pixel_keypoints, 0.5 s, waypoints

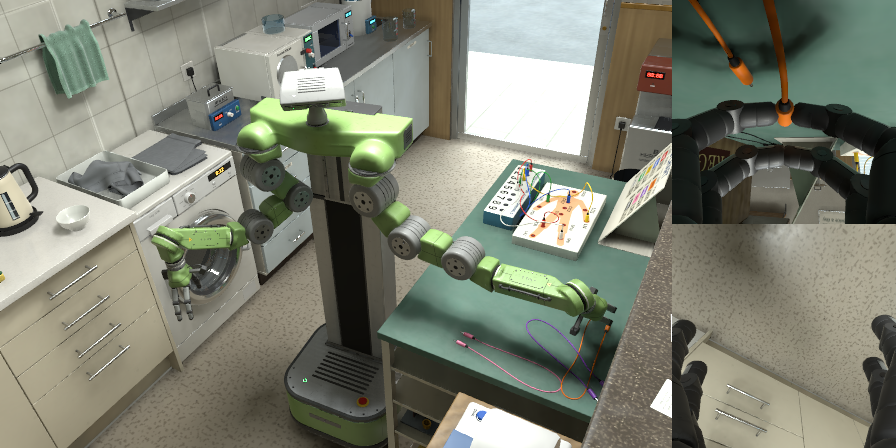R -480 251 1970, 13 81 57, 2 58 -82, 126, tips 18 -74 147, 18 74 147, -18 74 147, -18 -74 147. L 745 245 1717, 57 23 79, -71 -35 61, 7, tips 18 11 131, 18 -11 130, -18 -5 132, -18 6 131. Base. Camera 2111, -9 -81 -57

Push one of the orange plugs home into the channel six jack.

R343571500t500500500i500500500m500500500r500500500 L747587469757588468764591471t500495497i500506497m500511494r500491494 B500500500
